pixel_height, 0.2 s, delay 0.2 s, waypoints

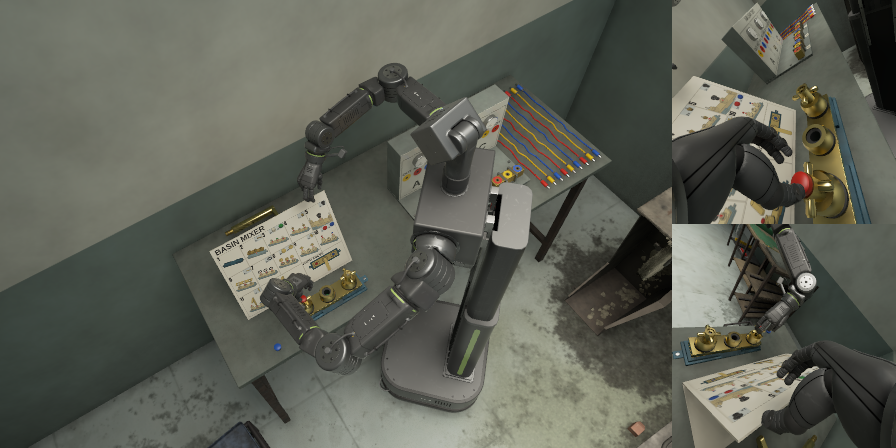R -176 1382 966, 1 100 1, -46 1 -89, 39, tips 13 13 105, 20 65 105, 5 65 105, -8 34 55, -18 33 50. L -226 1552 694, 0 100 0, -50 0 -87, 33, tips 12 -16 105, 20 -62 105, 5 -61 105, -8 -35 51, -18 -33 46. Base. Camera 1692, -7 85 52, 100 8 0

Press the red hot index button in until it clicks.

R314192309500500500501t501500500i499500500m500502499r500500500l500500499 L304290140500500500501t500501500i500499500m500499500r500500504l500500503 B500500500
